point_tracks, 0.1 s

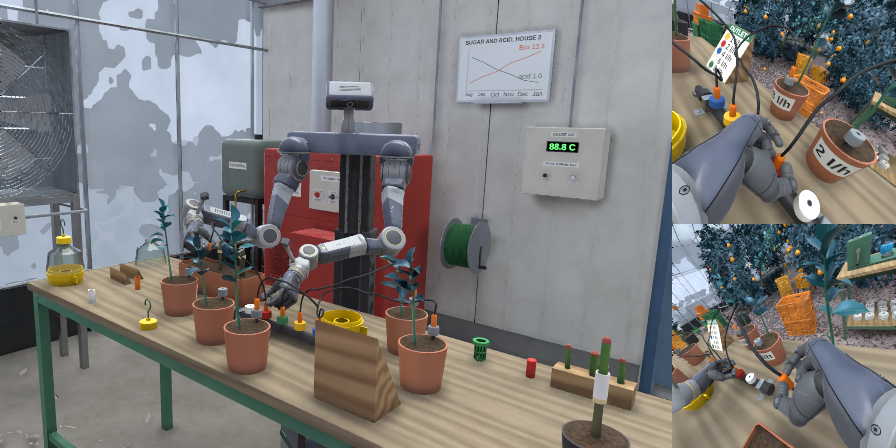R -421 84 1839, 73 62 -28, -46 14 -88, 2, tips 17 34 106, 18 58 108, 7 45 63, -11 43 55, -22 42 51. L -220 241 1652, -78 60 -19, -36 -17 92, 14, tips 17 -26 107, 17 -68 108, 6 -43 74, -10 -40 66, -22 -40 58. Base. Camera 624, 3 -98 -18
0: (186.2, 225.8, 1.873)
1: (211.7, 247.4, 1.849)
2: (207.4, 248.6, 1.830)
3: (0.017, 0.034, 0.106)
4: (0.018, 0.058, 0.108)
5: (0.007, 0.045, 0.063)
6: (-0.011, 0.043, 0.055)
7: (-0.022, 0.042, 0.051)
10: (293.8, 278.3, 1.675)
11: (260.9, 301.1, 1.668)
12: (263.6, 304.5, 1.637)
13: (0.017, -0.026, 0.107)
14: (0.017, -0.068, 0.108)
15: (0.006, -0.043, 0.074)
16: (-0.010, -0.040, 0.066)
17: (-0.022, -0.040, 0.058)
base: (0.000, 0.000, 0.000)

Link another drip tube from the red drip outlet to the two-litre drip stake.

0: (186.2, 225.9, 1.873)
1: (211.5, 247.6, 1.848)
2: (207.6, 248.6, 1.831)
3: (0.018, 0.045, 0.100)
4: (0.021, 0.046, 0.100)
10: (293.9, 278.3, 1.676)
11: (261.0, 301.1, 1.668)
12: (263.6, 304.5, 1.637)
13: (0.017, -0.027, 0.107)
14: (0.018, -0.067, 0.108)
17: (-0.022, -0.039, 0.060)
